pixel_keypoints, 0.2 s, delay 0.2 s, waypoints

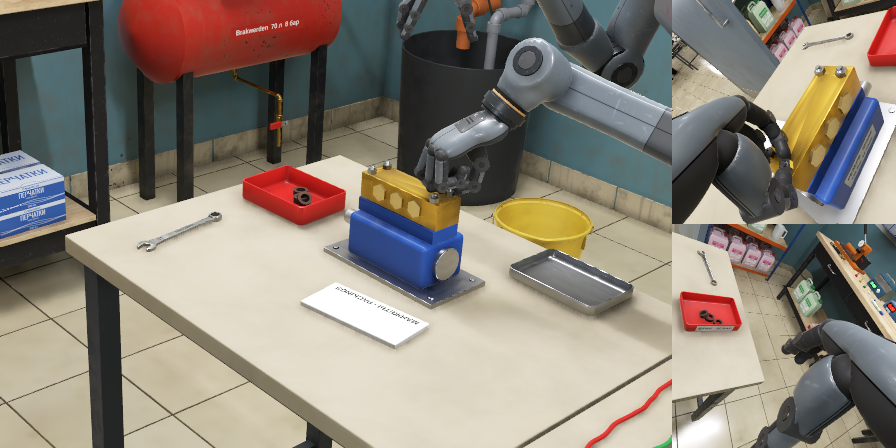R 179 -335 1959, -5 90 43, -100 -6 0, 96, tips 17 -13 122, 29 106 123, 6 107 125, -18 107 121. L 163 -42 1619, -5 90 44, 98 -5 21, 2, tips 16 -32 108, 25 -58 110, 6 -44 75, -13 -40 66. Base. Camera 787, 5 -90 -43

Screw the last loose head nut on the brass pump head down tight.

R607125500 L618339500615456498604455502t502496497i500505496m500500496r500500497 B500500500
